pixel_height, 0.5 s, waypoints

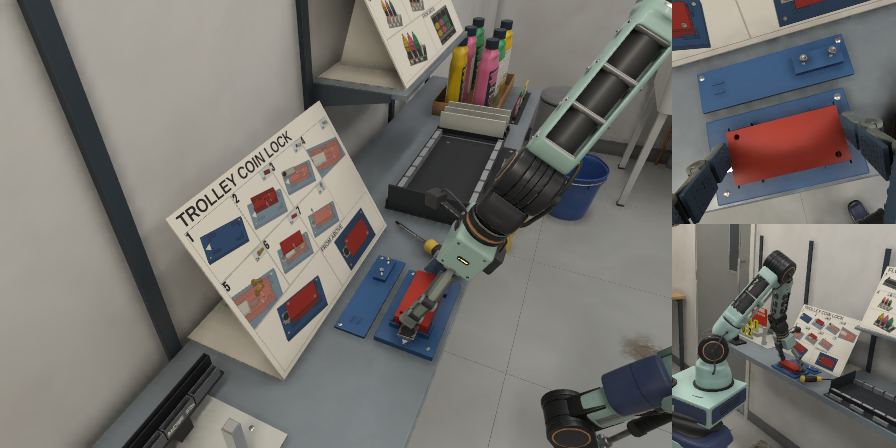R 126 573 545, -39 90 19, 44 1 90, 119. Camera 615, -2 61 79, 100 3 0

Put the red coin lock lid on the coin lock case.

R420292041500500500515
